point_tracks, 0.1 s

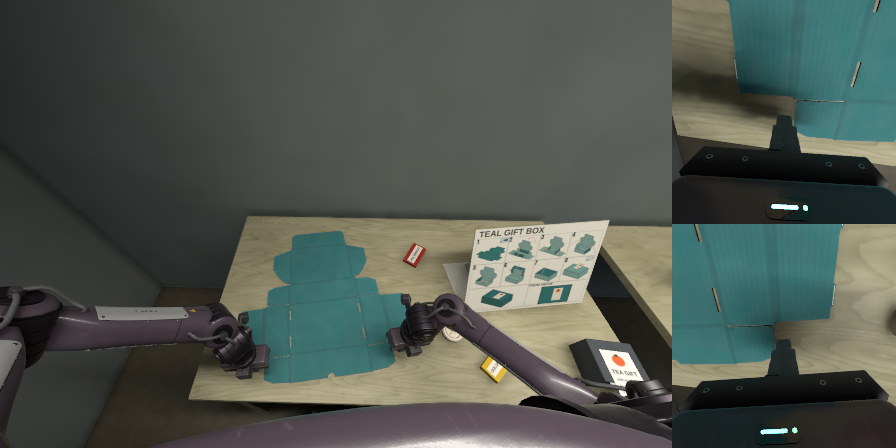R 192 367 772, -6 65 76, 98 -9 15, 0. L -230 408 737, 1 66 75, 100 -6 4, 0. Base. Camera 861, 0 -64 -77
0: (410.7, 333.0, 0.681)
1: (396.3, 346.7, 0.770)
2: (402.7, 345.6, 0.773)
10: (242.8, 354.3, 0.648)
11: (258.0, 366.0, 0.738)
12: (250.9, 366.6, 0.737)
base: (0.000, 0.000, 0.000)

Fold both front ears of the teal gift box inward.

0: (407.1, 334.0, 0.696)
1: (395.6, 348.2, 0.784)
2: (402.0, 347.0, 0.787)
10: (244.7, 355.9, 0.661)
11: (259.3, 367.2, 0.752)
12: (252.3, 367.9, 0.751)
